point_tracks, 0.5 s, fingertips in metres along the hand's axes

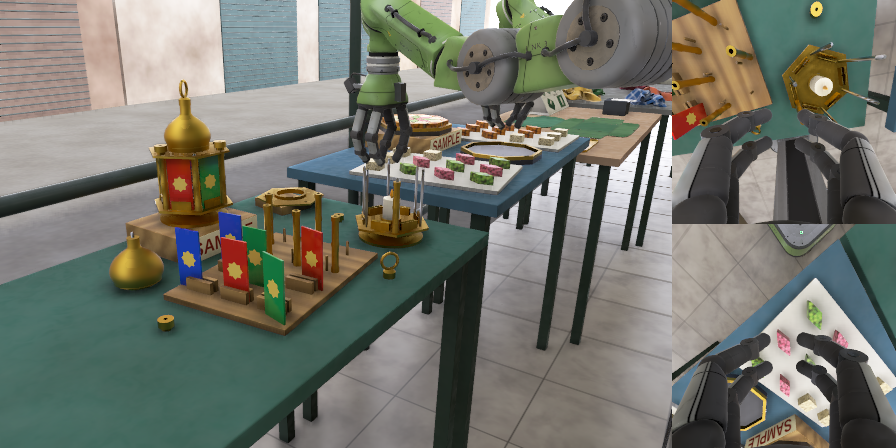R 409 -246 1340, 0 94 34, -95 10 -29, 28, tips 19 -22 146, 18 22 146, -18 22 146, -18 -22 146. L 85 -129 1038, 1 94 34, 72 -24 65, 28, tips 18 22 147, 18 -22 147, -18 -21 147, -18 21 146. Base. Camera 422, 0 -94 -34
0: (509.8, 69.7, 1.300)
1: (513.1, 120.7, 1.347)
2: (495.7, 121.6, 1.333)
3 thumb: (0.019, -0.022, 0.146)
4 index: (0.018, 0.022, 0.146)
5 middle: (-0.018, 0.022, 0.146)
6 ring: (-0.018, -0.022, 0.146)
10: (381.7, 88.5, 0.998)
11: (388.8, 152.1, 1.054)
12: (371.6, 156.2, 1.023)
13 thumb: (0.018, 0.022, 0.147)
14 index: (0.018, -0.022, 0.147)
15 middle: (-0.018, -0.021, 0.147)
16 ring: (-0.018, 0.021, 0.146)
base: (0.000, 0.000, 0.000)

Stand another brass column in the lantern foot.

0: (509.3, 69.8, 1.300)
1: (512.8, 120.7, 1.348)
2: (495.3, 121.7, 1.334)
3 thumb: (0.018, -0.023, 0.146)
4 index: (0.018, 0.023, 0.146)
5 middle: (-0.018, 0.023, 0.146)
10: (332.5, 94.9, 1.004)
11: (338.1, 157.4, 1.064)
12: (326.9, 162.7, 1.023)
15 middle: (-0.018, -0.022, 0.147)
16 ring: (-0.018, 0.022, 0.147)
